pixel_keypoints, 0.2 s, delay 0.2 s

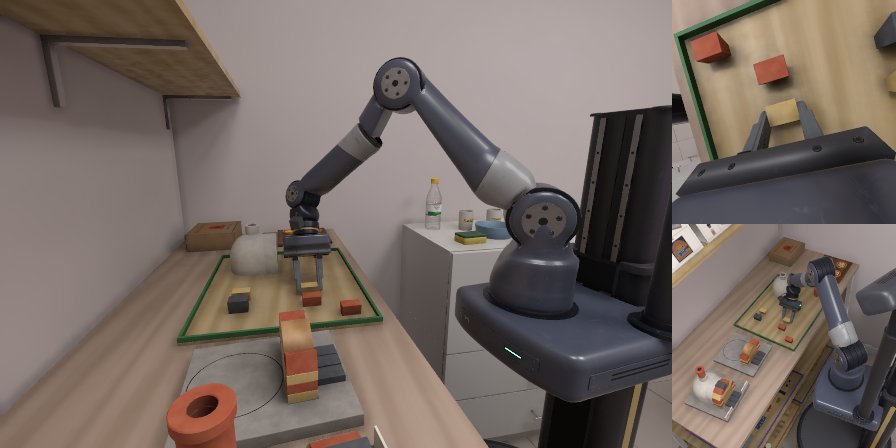R -63 147 764, 9 97 -22, -98 5 -17, 39. Base. Camera 335, -1 -98 -22

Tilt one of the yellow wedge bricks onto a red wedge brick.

R468494442483570455460574455 B500500500
